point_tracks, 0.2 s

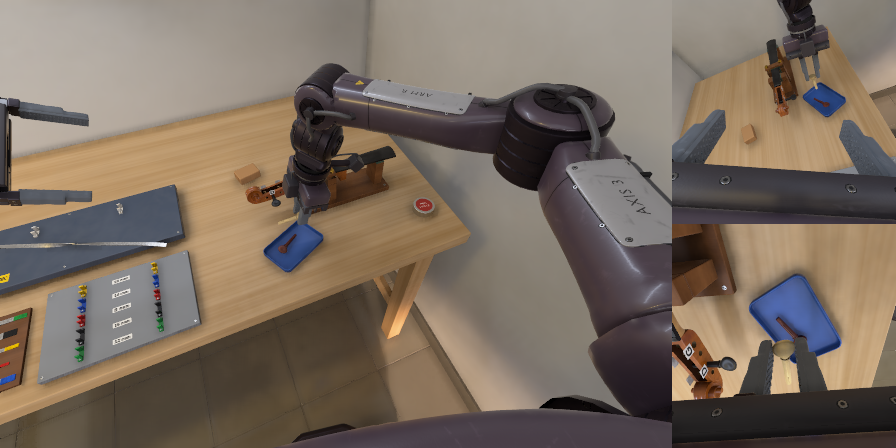R -75 -21 695, -22 59 78, 37 79 -49, 20. L -369 -97 470, 78 -3 62, 19 96 -20, 110. Camera 634, 0 -61 -79
0: (308.8, 173.1, 0.602)
1: (296.7, 205.7, 0.705)
2: (302.7, 220.4, 0.685)
10: (-46.6, 146.1, 0.396)
11: (80.7, 198.4, 0.457)
12: (77.4, 115.5, 0.483)

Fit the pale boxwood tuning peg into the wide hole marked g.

0: (310.5, 171.2, 0.599)
1: (297.9, 207.3, 0.697)
2: (298.5, 214.7, 0.685)
